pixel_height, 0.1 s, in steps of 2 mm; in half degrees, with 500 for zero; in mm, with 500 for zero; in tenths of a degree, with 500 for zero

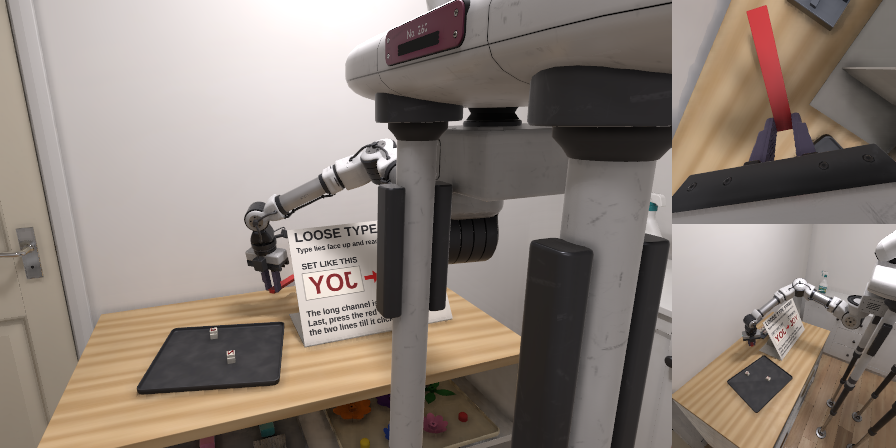R -195 475 1143, 9 98 19, 89 1 -45, 22. Base. Camera 1358, -1 25 97, 100 3 0

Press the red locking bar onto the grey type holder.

R290278443501536500478 B500500500
